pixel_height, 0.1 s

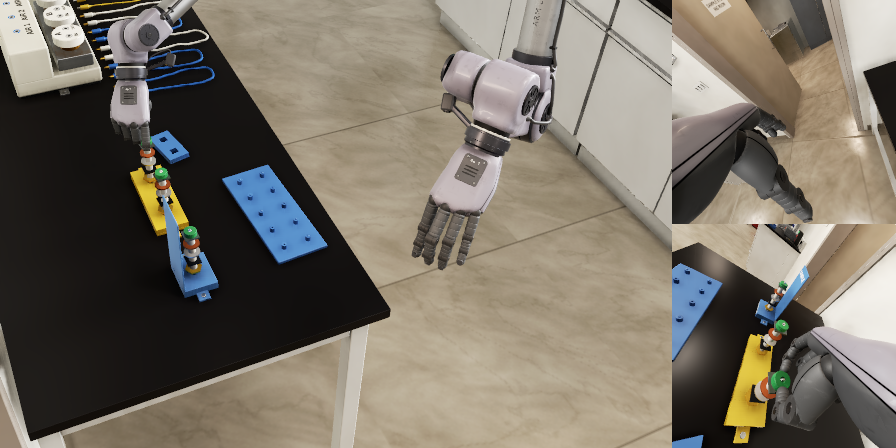R -348 1157 1399, 0 100 2, 10 2 -99, 10, tips 15 28 108, 22 61 110, 5 44 63, -12 42 56, -27 39 52. L 204 865 874, 0 100 0, 55 0 84, 96, tips 15 12 123, 26 -105 124, 5 -106 125, -16 -106 122, -40 -102 103. Base. Camera 1285, 4 70 71, 100 -5 0

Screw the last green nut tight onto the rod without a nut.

R143142127499546501490t502507498i499493497m500501499r500500500l500501499 L442229420500500500500 B500500500
